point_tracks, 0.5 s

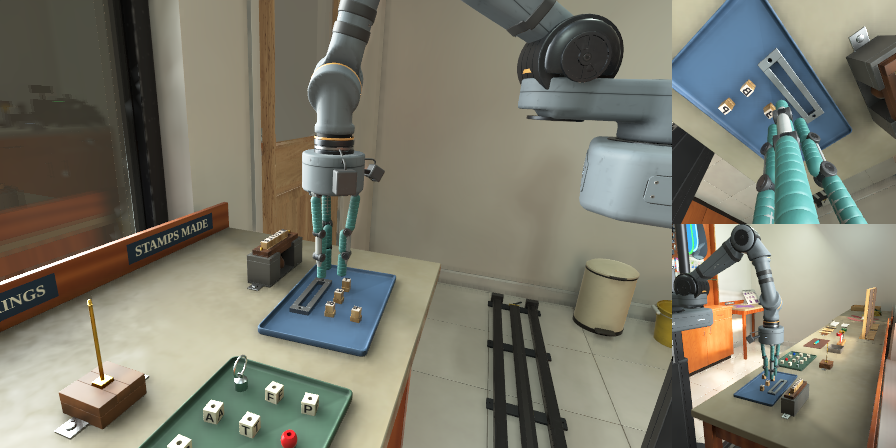R -10 74 686, -3 95 30, -97 -10 21, 26. Base. Camera 342, 4 -95 -30
0: (331.4, 198.8, 0.650)
1: (342.1, 267.3, 0.681)
2: (316.5, 264.0, 0.691)
base: (0.000, 0.000, 0.000)

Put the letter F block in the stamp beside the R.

0: (339.5, 210.7, 0.634)
1: (350.4, 277.7, 0.675)
2: (323.9, 279.3, 0.666)
